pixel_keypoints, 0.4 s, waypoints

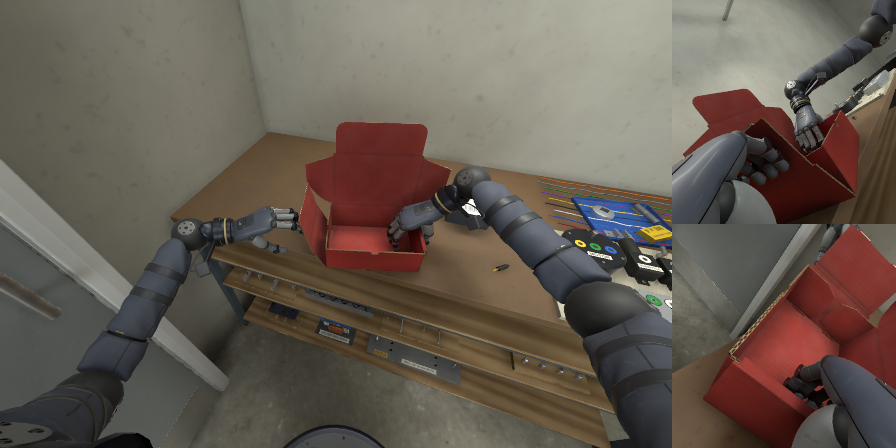R 197 56 693, 2 71 71, -100 -1 4, 50, tips 15 14 124, 21 79 126, 4 80 125, -13 80 122, -27 82 109. L -107 40 629, 68 37 63, -69 62 37, 64, tips 15 -8 124, 21 -86 125, 4 -87 125, -12 -87 122, -28 -89 109. Base. Head 8 45. Camera 1366, 0 -71 -71

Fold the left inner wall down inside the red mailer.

R578486517585533513557534516t500500500i500504500m499501501r500500500l500500500 L418490505449536505473503501t500500500i500500500m499501500r500499500l500501500 B500500500
